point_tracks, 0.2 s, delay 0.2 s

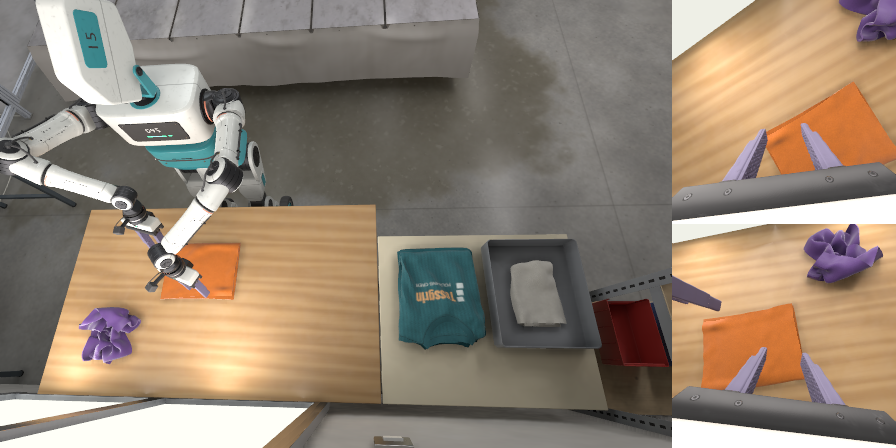R -655 94 1286, 8 69 72, -93 -21 29, 63. L -494 234 1231, 8 54 84, -91 -31 28, 63. Base. Camera 1316, -8 -36 -93
0: (144.2, 226.4, 1.200)
1: (168.2, 250.9, 1.274)
2: (150.9, 245.8, 1.299)
10: (181.6, 274.5, 1.131)
11: (187.5, 284.5, 1.243)
12: (206.0, 292.9, 1.219)
base: (0.000, 0.000, 0.000)

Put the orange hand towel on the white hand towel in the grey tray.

0: (163.8, 221.7, 1.229)
1: (187.1, 244.6, 1.308)
2: (167.4, 243.0, 1.321)
10: (175.6, 275.9, 1.153)
11: (180.5, 288.1, 1.260)
12: (201.3, 291.3, 1.246)
